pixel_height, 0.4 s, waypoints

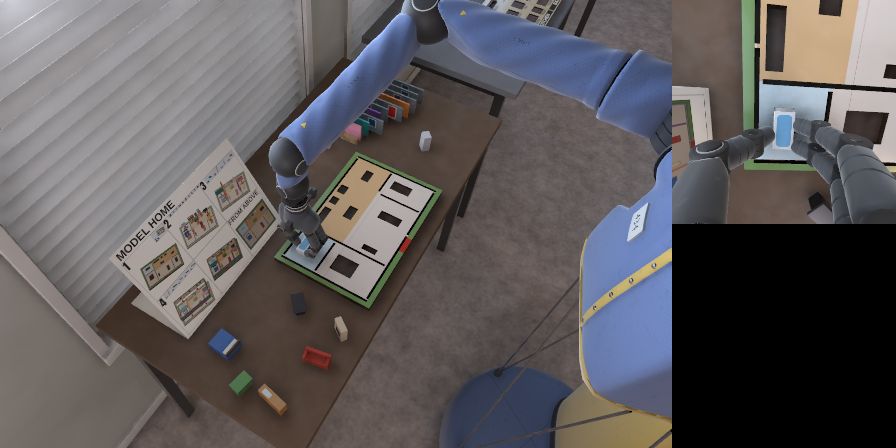R -79 1241 791, 6 100 0, 86 -5 -51, 21, tips 0 -23 176, 15 20 177, -15 20 178. Base. Camera 1285, 1 82 57, 100 -1 0

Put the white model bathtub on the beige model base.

R304243042497500502486t500526488i500480492m500480492 B500500500
